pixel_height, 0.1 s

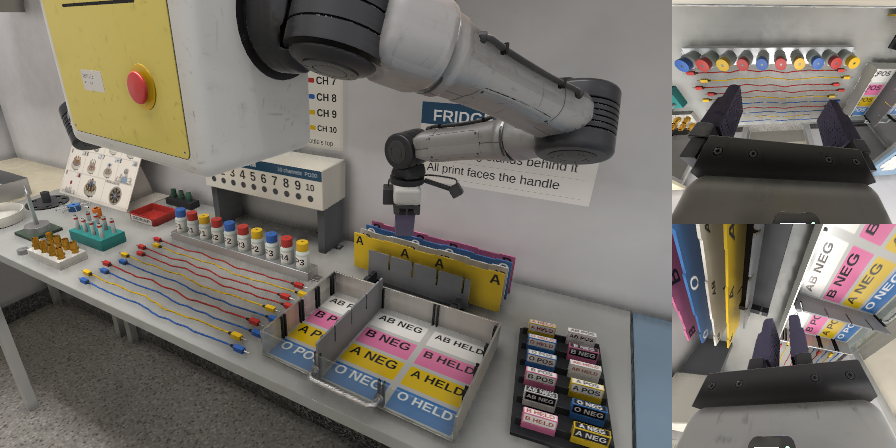R 142 404 866, 0 100 0, -9 0 -100, 16. L -258 299 1139, 8 100 1, 75 -5 -65, 94. Base. Camera 609, -1 41 91, 100 1 0

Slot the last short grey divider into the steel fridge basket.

R408224203500518500500 L238148310 B500500500
